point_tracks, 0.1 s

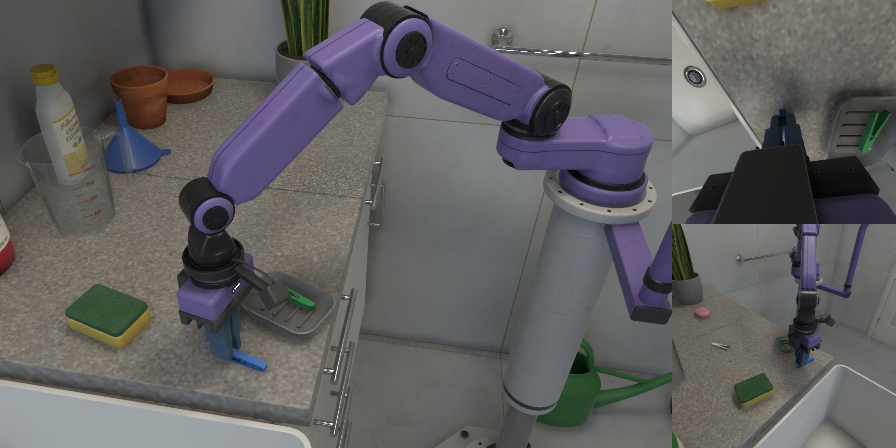R -142 155 755, -2 81 59, 37 -54 75, 9. Camera 611, 1 -79 -61
0: (215.0, 272.7, 0.684)
1: (218.7, 351.1, 0.744)
2: (230.3, 335.5, 0.766)

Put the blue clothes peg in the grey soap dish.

0: (223.9, 263.1, 0.699)
1: (221.4, 346.7, 0.747)
2: (229.6, 337.6, 0.763)
